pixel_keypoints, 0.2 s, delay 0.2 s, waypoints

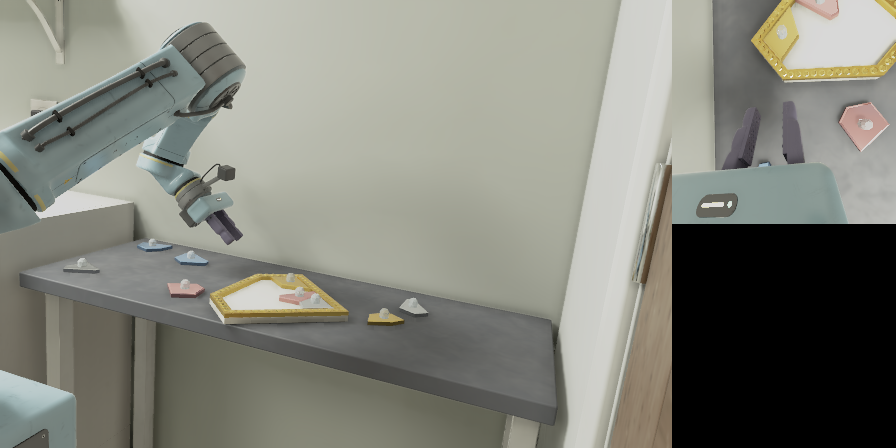R -202 24 1008, 64 77 -3, -25 17 -95, 28. Camera 329, 9 -97 -20

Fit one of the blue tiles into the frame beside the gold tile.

R321448533368509556362518552
